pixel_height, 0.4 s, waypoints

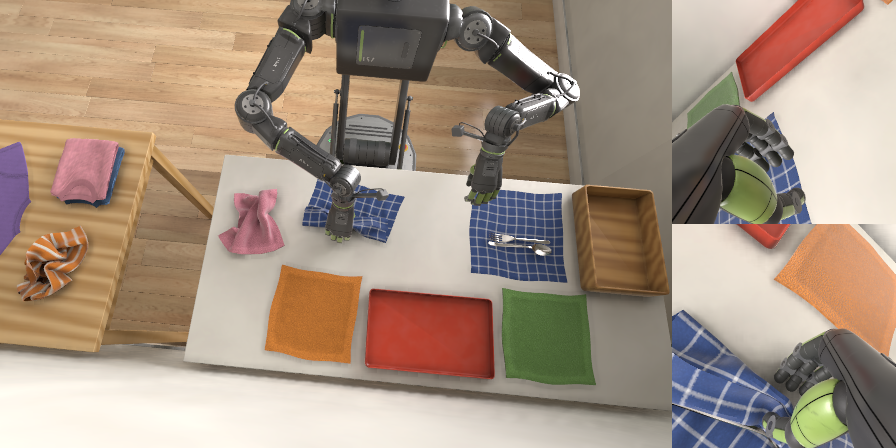R 32 1092 327, 4 97 23, -15 24 -96, 30, tips 15 24 124, 21 70 125, 4 69 125, -12 70 122, -28 72 109. L 387 994 404, 1 100 0, 10 0 99, 30, tips 15 -24 124, 21 -69 125, 4 -70 125, -12 -70 122, -28 -72 109. Base. Camera 1125, 0 96 29, 100 0 0

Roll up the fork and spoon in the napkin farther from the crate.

R326210087476451498501t500500500i500500500m500500500r500500500l500500500 L468189131500500500499t500500500i500499500m500499500r500500500l500500500 B500500500
